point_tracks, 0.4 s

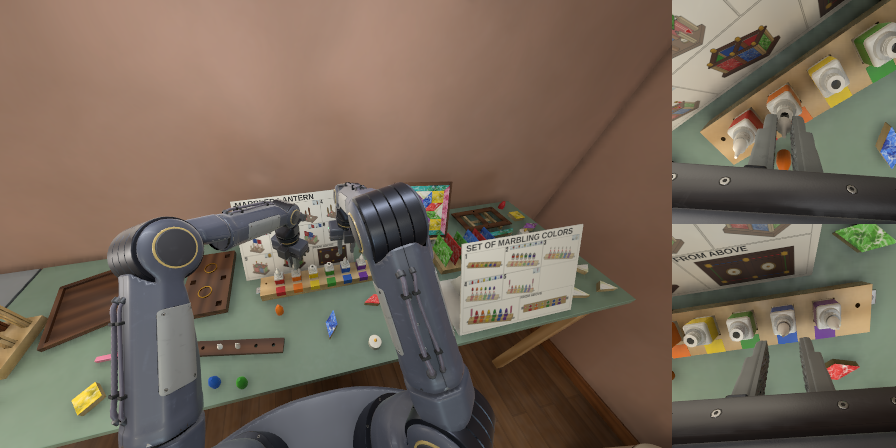R 34 87 767, 0 73 68, 99 -10 11, 29. L -143 137 764, 0 75 67, 89 31 -35, 13. Base. Camera 734, 0 -74 -67
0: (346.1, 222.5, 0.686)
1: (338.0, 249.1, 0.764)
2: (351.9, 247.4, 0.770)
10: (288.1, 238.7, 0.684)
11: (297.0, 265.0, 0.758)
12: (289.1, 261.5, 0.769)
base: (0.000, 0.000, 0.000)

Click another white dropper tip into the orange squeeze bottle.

0: (346.1, 222.4, 0.686)
1: (337.9, 249.1, 0.765)
2: (351.9, 247.4, 0.770)
10: (288.3, 241.1, 0.689)
11: (295.8, 266.3, 0.766)
12: (291.0, 264.1, 0.773)
